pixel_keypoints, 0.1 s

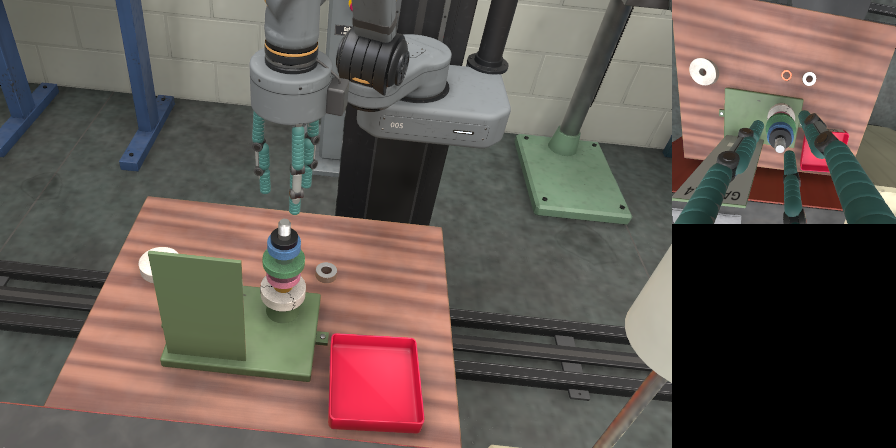R -68 -50 835, -7 74 67, 68 -46 57, 55. Base. Camera 1499, 8 -74 -67

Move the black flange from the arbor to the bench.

R450378486429501487468465488
